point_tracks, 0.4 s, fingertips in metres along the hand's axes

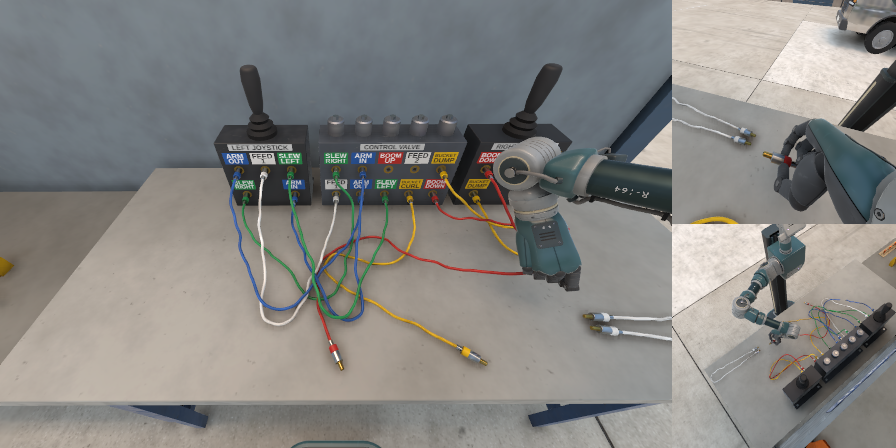R 404 89 487, 48 53 70, -6 81 -58, 3, tips 16 34 106, 20 59 109, 7 46 61, -10 44 55, -22 43 50. Base. Head 0 47. Camera 516, 0 -68 -73
0: (559.9, 239.3, 0.403)
1: (549.7, 265.1, 0.494)
2: (554.9, 276.4, 0.480)
3 thumb: (0.016, 0.034, 0.106)
4 index: (0.020, 0.059, 0.109)
5 middle: (0.007, 0.046, 0.061)
6 ring: (-0.010, 0.044, 0.055)
7 little: (-0.022, 0.043, 0.050)
base: (0.000, 0.000, 0.000)
head: (0.000, 0.821)

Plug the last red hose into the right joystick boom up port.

0: (595.1, 228.5, 0.404)
1: (575.2, 254.0, 0.498)
2: (581.2, 263.6, 0.487)
3 thumb: (0.018, 0.048, 0.098)
4 index: (0.021, 0.043, 0.099)
5 middle: (0.007, 0.046, 0.062)
